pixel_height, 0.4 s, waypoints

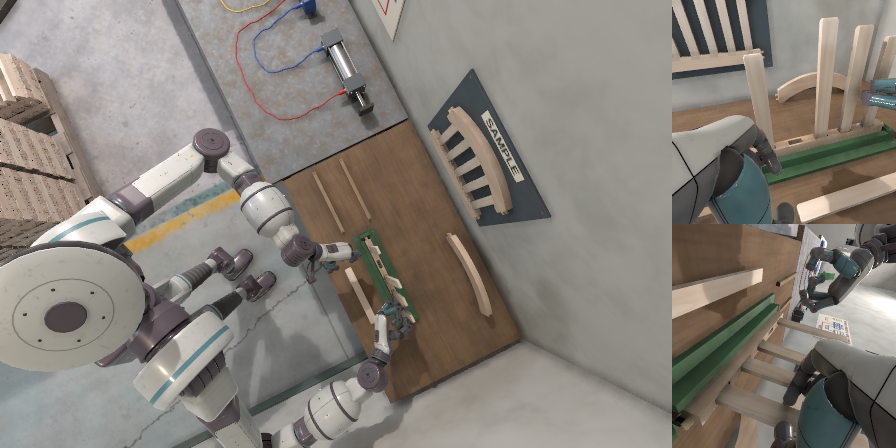R 249 1258 -238, 84 36 40, -44 2 90, 11, tips 24 35 134, 26 77 136, 9 55 79. L 31 1310 -74, 20 89 -41, -90 -1 -44, 24, tips 24 -28 133, 25 -89 135, 9 -55 93. Base. Camera 1407, 0 100 6, 100 0 0

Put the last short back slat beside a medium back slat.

R405311149500500500489t500514493i502487494m500500500 L352288069500500500501t500500500i500500500m500500500 B500500500
